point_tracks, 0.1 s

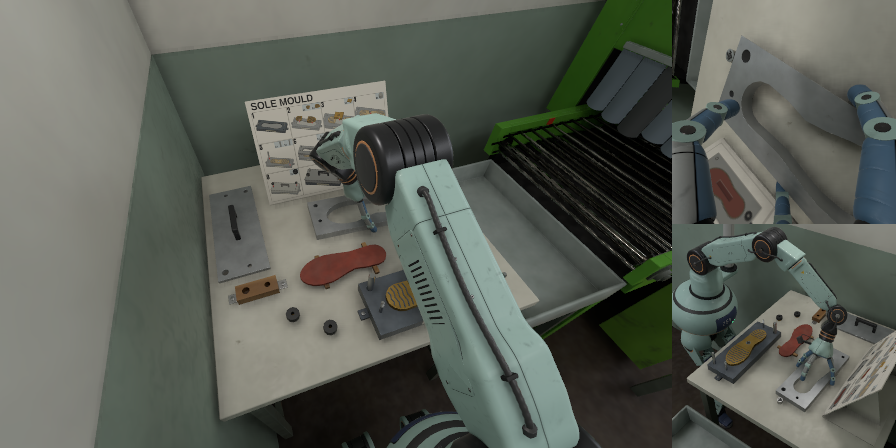R 119 -62 895, 54 43 73, -81 52 29, 142, tips 0 -63 147, 76 37 144, -78 42 143. Base. Head -19 50. Camera 1526, 0 -65 -76
0: (355.1, 181.0, 0.807)
1: (398.1, 187.3, 0.871)
2: (352.4, 216.4, 0.918)
3: (0.000, -0.063, 0.147)
4: (0.076, 0.037, 0.144)
5: (-0.078, 0.042, 0.143)
base: (0.000, 0.000, 0.000)
head: (-0.325, 0.869)

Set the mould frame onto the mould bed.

0: (354.2, 182.7, 0.810)
1: (389.3, 193.6, 0.882)
2: (358.9, 212.9, 0.914)
3: (0.000, -0.045, 0.148)
4: (0.039, 0.023, 0.151)
5: (-0.041, 0.024, 0.151)
